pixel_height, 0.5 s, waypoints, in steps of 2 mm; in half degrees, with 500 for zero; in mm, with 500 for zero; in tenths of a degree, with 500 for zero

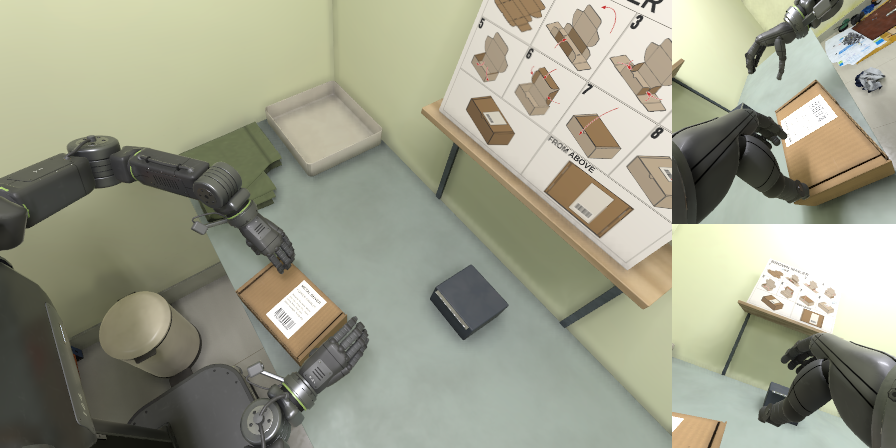R -2 693 206, 41 58 71, 63 -74 24, 60, tips 13 3 105, 18 76 105, 3 76 105, -11 76 102, -23 75 91. L -160 711 371, 3 100 -1, -81 3 59, 60, tips 12 -3 105, 18 -76 105, 3 -76 106, -11 -77 102, -23 -77 91. Base. Camera 1650, -2 84 55, 100 2 0

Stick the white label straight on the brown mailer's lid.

R379341493499499500501t500499500i500501500m500501500r500501500l500503499 L234231478500493501501t500500500i500500500m500500500r500499500l500499500 B500500500
